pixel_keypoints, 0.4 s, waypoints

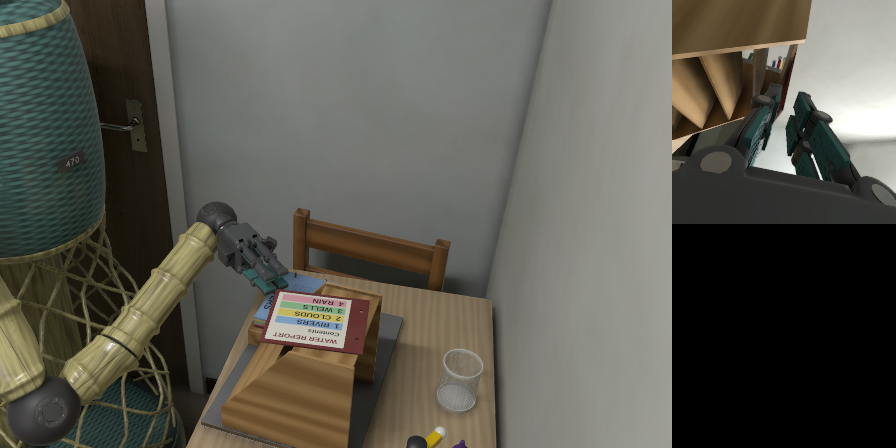R -120 102 1179, 58 46 -67, 4 -84 -54, 18. Camera 974, 5 -84 -55

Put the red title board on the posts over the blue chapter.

R417551474450612472450587472
